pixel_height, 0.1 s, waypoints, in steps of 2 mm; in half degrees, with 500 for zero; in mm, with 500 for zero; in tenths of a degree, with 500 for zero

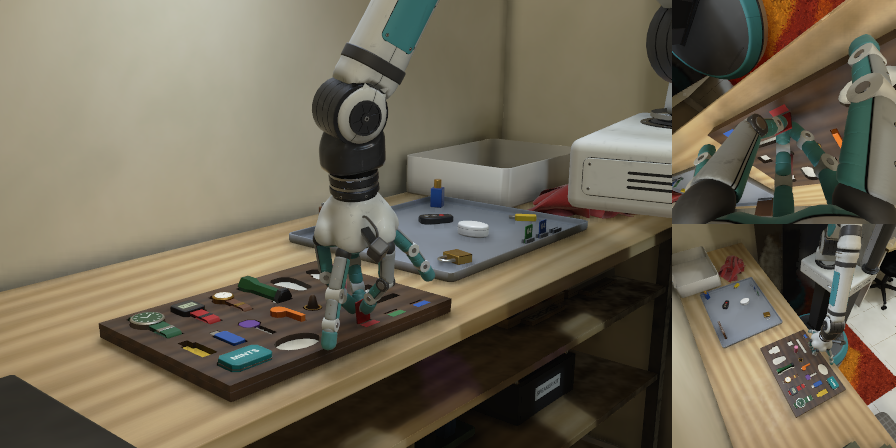R 30 348 995, 6 98 18, -76 -7 65, 2, tips 0 -8 147, 100 -33 139, 7 7 148, -6 6 149, -100 -33 139. Base. Camera 1179, 0 24 97, 100 1 0

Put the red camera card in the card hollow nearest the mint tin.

R363304412489500511498t500504498i500500500m496497497r504494497l500500500 B500500500
